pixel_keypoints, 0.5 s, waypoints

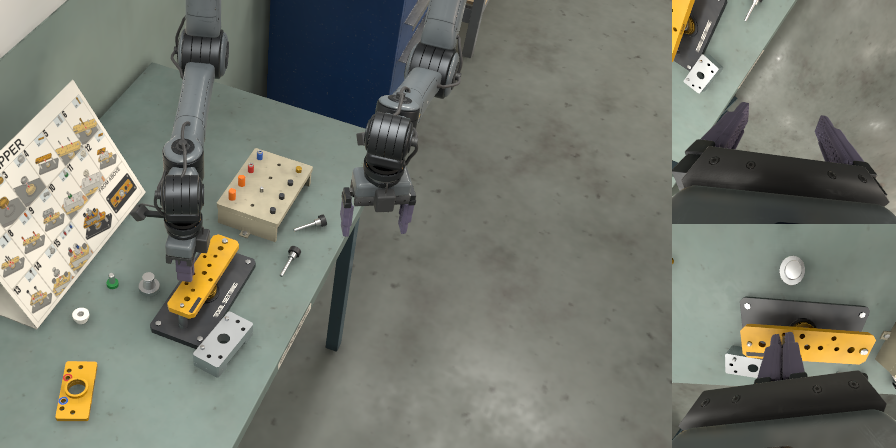R -289 93 1767, -9 69 71, 11 -71 70, 6. L 68 2 1638, -8 69 72, 99 -5 16, 94. Base. Camera 1461, 8 -69 -72

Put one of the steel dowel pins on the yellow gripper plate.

R348511504349580505351569503 L545427500 B500500500
